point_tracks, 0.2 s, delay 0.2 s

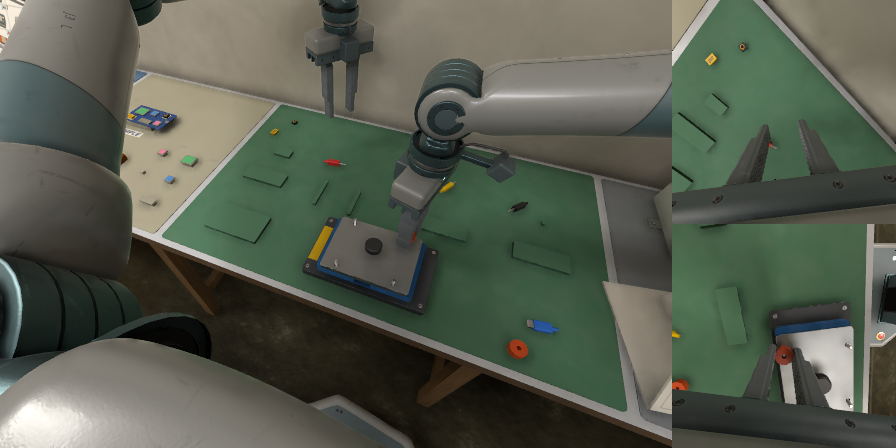R 130 18 561, 0 61 79, -61 63 -49, 25. L 8 -268 722, 0 61 79, 86 -40 31, 43. Base. Camera 512, 0 -61 -79
0: (422.4, 185.8, 0.466)
1: (413.7, 225.2, 0.572)
2: (401.3, 241.4, 0.550)
10: (339.0, 52.5, 0.627)
11: (350.2, 102.9, 0.732)
12: (326.6, 110.8, 0.712)
base: (0.000, 0.000, 0.000)

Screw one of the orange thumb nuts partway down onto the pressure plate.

0: (422.2, 186.6, 0.467)
1: (418.3, 233.7, 0.562)
2: (396.6, 233.9, 0.561)
